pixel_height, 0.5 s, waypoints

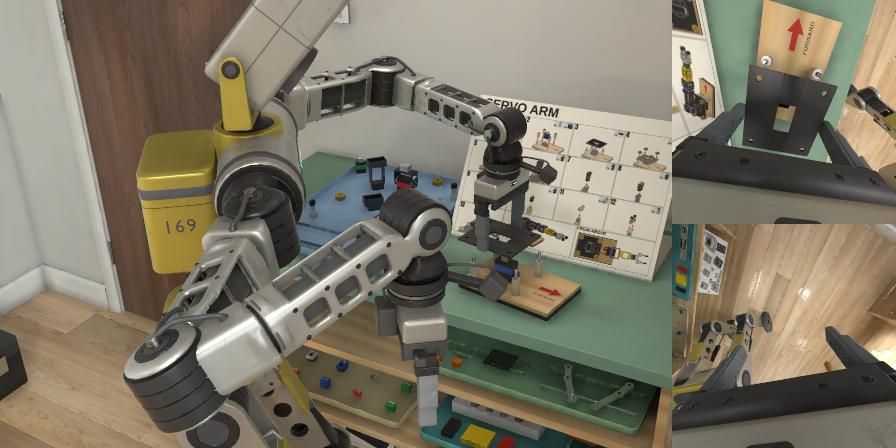R 59 627 793, 0 100 0, 9 0 -100, 110. L 261 766 1394, 0 100 0, -68 0 -74, 103. Base. Camera 876, -3 46 89, 100 6 0

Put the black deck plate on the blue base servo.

R416380249 L500233106500499500488 B500500500
